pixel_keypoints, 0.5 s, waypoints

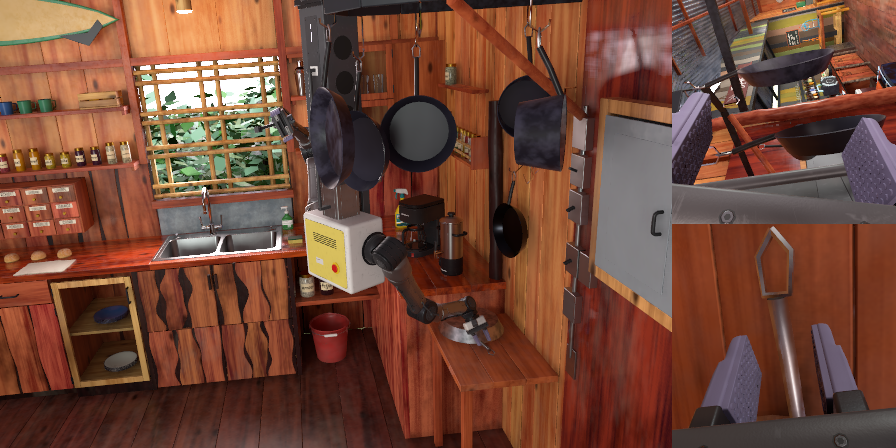R 664 525 2516, 43 89 -18, -90 42 -5, 39. L -202 -366 2091, 6 32 -95, 43 85 31, 94. Base. Camera 1352, -7 -95 -30

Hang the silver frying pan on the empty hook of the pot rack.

R636647499654679500643687500 L446346500 B500500500
